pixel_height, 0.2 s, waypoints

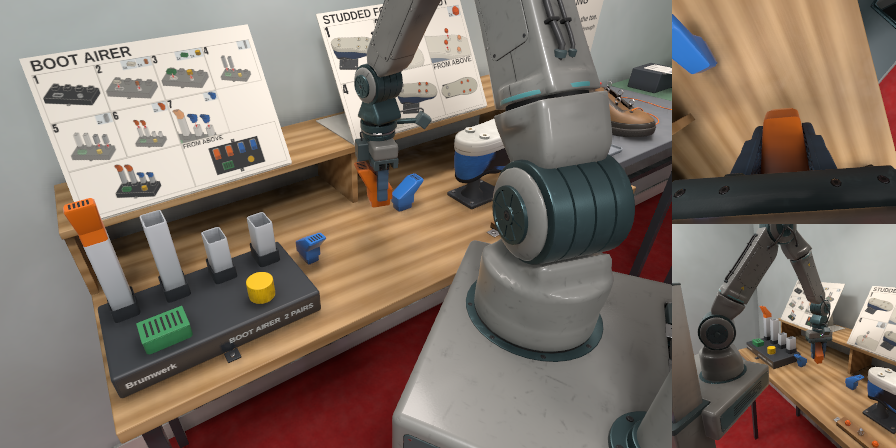R 67 465 813, 1 100 0, 18 0 -98, 39. Base. Camera 603, -3 56 83, 100 5 0

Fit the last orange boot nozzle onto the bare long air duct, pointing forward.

R362186154499480501489 B500500500
